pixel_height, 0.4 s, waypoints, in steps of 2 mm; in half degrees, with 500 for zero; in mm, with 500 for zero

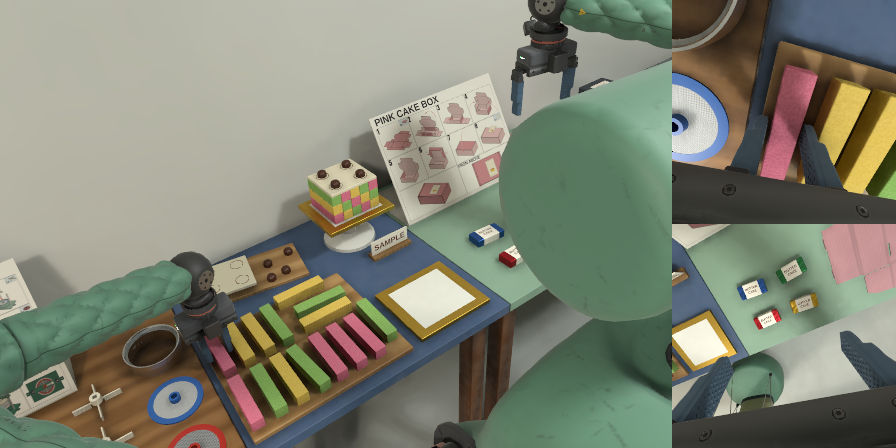R 374 499 1075, -1 100 0, 93 0 36, 110. L -350 825 759, 0 100 0, 84 -1 55, 34. Camera 1642, -7 58 81, 99 12 0

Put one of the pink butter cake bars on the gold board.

R540101571 L218351405500500500500
